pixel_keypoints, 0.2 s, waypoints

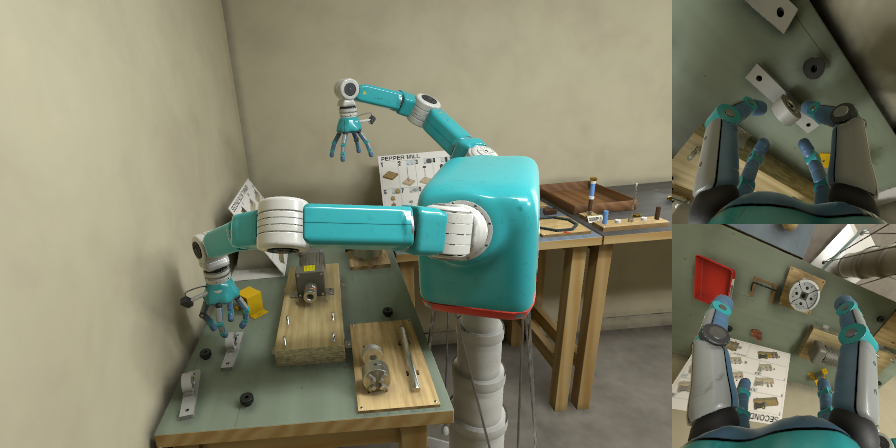R 52 -241 1448, 9 94 33, -40 34 -85, 126, tips 0 -73 123, 72 0 123, 0 72 123, -72 0 123. L -267 249 1037, 9 94 33, -100 10 0, 54, tips 0 34 123, 33 0 123, 0 -34 124, -34 0 123. Base. Camera 634, -8 -94 -33

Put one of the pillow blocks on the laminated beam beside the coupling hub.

R511342500m500500500r500500500 L385592509380658509406655508i500500501m500500500r500500501 B500500500
